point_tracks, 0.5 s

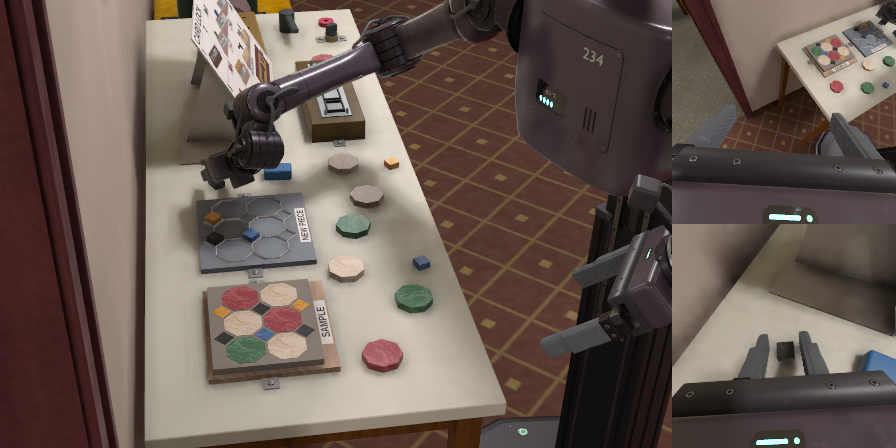R -224 -99 1956, -45 13 88, 82 -33 47, 35. L 240 86 1054, -66 37 65, 43 -52 73, 110. Base. Camera 1920, 0 -82 -57
0: (239.7, 158.1, 1.850)
1: (203.2, 174.6, 1.943)
2: (228.5, 165.8, 1.969)
10: (674.6, 267.8, 0.976)
11: (587.2, 272.3, 1.102)
12: (553.4, 347.4, 1.006)
base: (0.000, 0.000, 0.000)

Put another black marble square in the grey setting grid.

0: (240.1, 163.2, 1.857)
1: (211.7, 176.7, 1.958)
2: (221.0, 173.5, 1.967)
10: (674.8, 267.5, 0.976)
11: (587.4, 272.2, 1.102)
12: (553.6, 347.1, 1.006)
